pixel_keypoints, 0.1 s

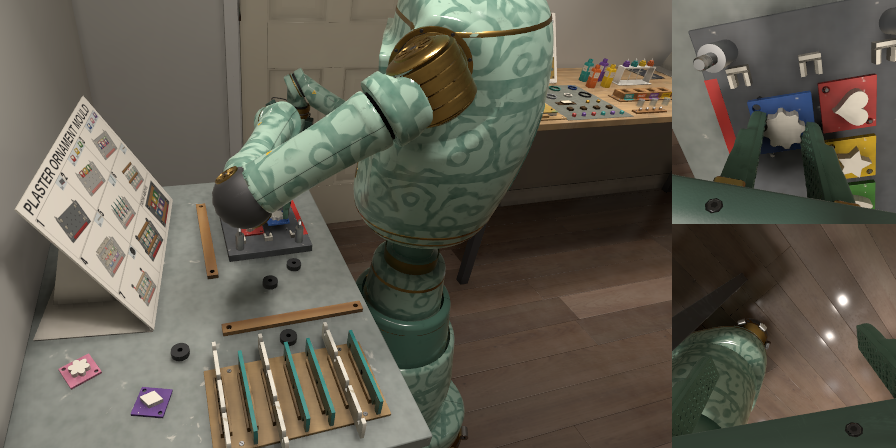R -120 -214 1480, -8 81 58, 14 -56 82, 110. L -131 -28 1090, -8 81 57, -99 -11 3, 29. Base. Camera 679, 8 -81 -58

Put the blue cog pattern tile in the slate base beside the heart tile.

R461337500 L441412504431482504449485505 B500500500
